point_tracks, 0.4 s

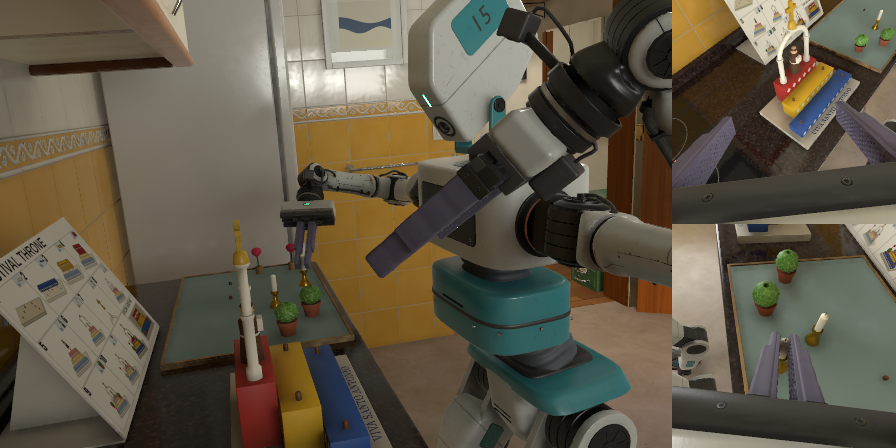R -77 88 1267, -6 81 -59, -99 4 16, 11. L 79 16 537, -60 58 55, 54 -22 81, 128. Base. Camera 450, -8 -97 -22
0: (306.4, 219.4, 1.338)
1: (308.0, 260.8, 1.264)
2: (295.0, 261.2, 1.269)
10: (510.0, 159.9, 0.471)
11: (443.8, 222.1, 0.597)
12: (380.0, 260.0, 0.477)
base: (0.000, 0.000, 0.000)

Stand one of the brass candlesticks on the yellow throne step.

0: (307.6, 203.6, 1.244)
1: (308.7, 247.1, 1.170)
2: (296.0, 247.6, 1.175)
10: (510.0, 160.2, 0.470)
11: (443.8, 222.3, 0.597)
12: (380.0, 260.3, 0.477)
